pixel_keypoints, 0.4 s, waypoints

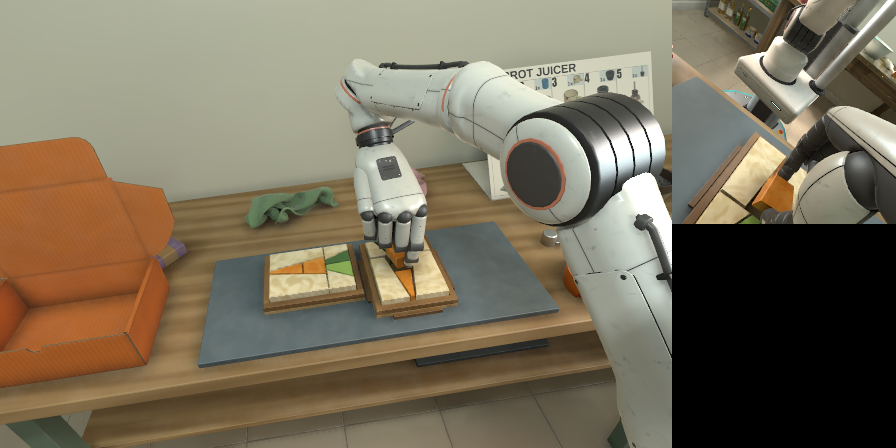R 124 44 744, 11 79 60, 20 57 -79, 23, tips 21 35 177, 22 95 178, 9 63 93, -14 59 83, -31 58 75. Base. Camera 571, -8 -80 -59

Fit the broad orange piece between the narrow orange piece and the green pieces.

R563453505561528496564541513t500505499i501495499m500500500r500500500l501499501 B500500500
